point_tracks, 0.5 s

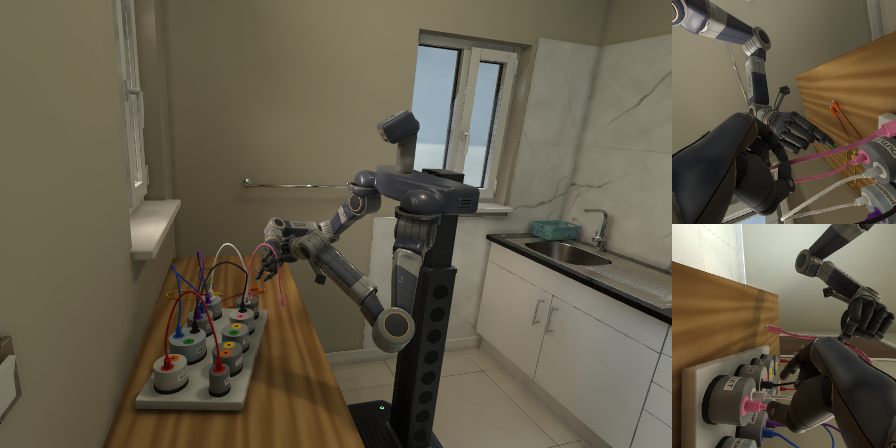R -256 185 1307, -49 74 -45, 70 3 -71, 18, tips 15 24 124, 15 70 125, 7 44 74, -10 40 66, -21 39 59. L -194 116 1209, -86 33 39, -33 22 -92, 0, tips 18 -40 107, 19 -53 109, 6 -45 63, -10 -43 56, -22 -42 51. Base. Camera 1504, 6 -96 -26
0: (280.9, 249.4, 1.361)
1: (258.6, 275.3, 1.320)
2: (264.7, 276.7, 1.293)
3: (0.015, 0.024, 0.124)
4: (0.015, 0.070, 0.125)
5: (0.007, 0.044, 0.074)
6: (-0.010, 0.040, 0.066)
7: (-0.021, 0.039, 0.059)
10: (305.8, 247.8, 1.162)
11: (273.4, 260.0, 1.200)
12: (276.4, 258.1, 1.218)
13: (0.018, -0.040, 0.107)
14: (0.019, -0.053, 0.109)
15: (0.006, -0.045, 0.063)
16: (-0.010, -0.043, 0.056)
17: (-0.022, -0.042, 0.051)
base: (0.000, 0.000, 0.000)

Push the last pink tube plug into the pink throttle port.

0: (300.2, 238.2, 1.297)
1: (279.5, 267.2, 1.277)
2: (284.1, 268.4, 1.245)
3: (0.015, 0.023, 0.124)
10: (287.9, 229.7, 1.158)
11: (259.2, 250.7, 1.189)
12: (261.8, 248.7, 1.208)
13: (0.022, -0.066, 0.085)
14: (0.025, -0.028, 0.087)
16: (-0.010, -0.042, 0.056)
17: (-0.021, -0.041, 0.051)
